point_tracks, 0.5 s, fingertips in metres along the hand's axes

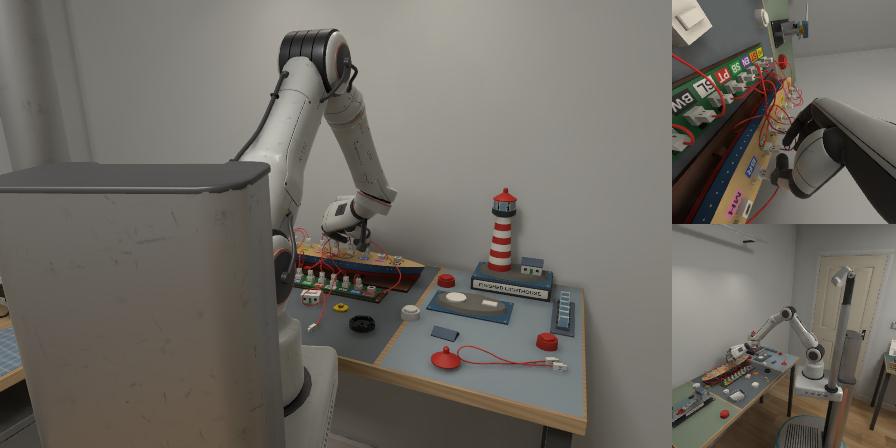R 47 52 1354, 31 46 83, -89 -15 42, 6, tips 24 47 154, 25 87 157, 9 61 105, -14 57 93, -30 55 85. Base. Camera 534, -2 -96 -29
0: (338.5, 221.7, 1.254)
1: (355.4, 241.6, 1.349)
2: (347.2, 240.1, 1.360)
3 thumb: (0.024, 0.047, 0.154)
4 index: (0.025, 0.087, 0.157)
5 middle: (0.009, 0.061, 0.105)
6 ring: (-0.014, 0.057, 0.093)
7 little: (-0.030, 0.055, 0.085)
base: (0.000, 0.000, 0.000)

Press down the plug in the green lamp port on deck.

0: (338.1, 221.6, 1.255)
1: (354.1, 241.3, 1.351)
2: (347.8, 240.2, 1.359)
3 thumb: (0.024, 0.052, 0.154)
4 index: (0.026, 0.080, 0.157)
5 middle: (0.009, 0.062, 0.106)
6 ring: (-0.014, 0.058, 0.093)
